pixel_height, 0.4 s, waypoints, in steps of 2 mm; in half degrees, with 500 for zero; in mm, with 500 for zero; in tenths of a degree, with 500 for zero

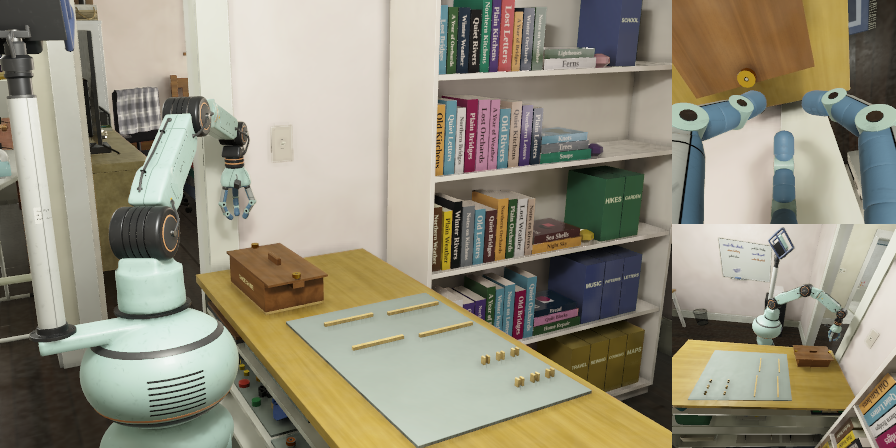R -310 565 2078, 1 100 1, -95 1 31, 33, tips 0 -24 147, 21 13 147, -21 12 146. Base. Camera 1586, 0 28 96, 100 1 0

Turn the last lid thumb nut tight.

R234211513499499501500t500500500i500500500m500501500 B500500500
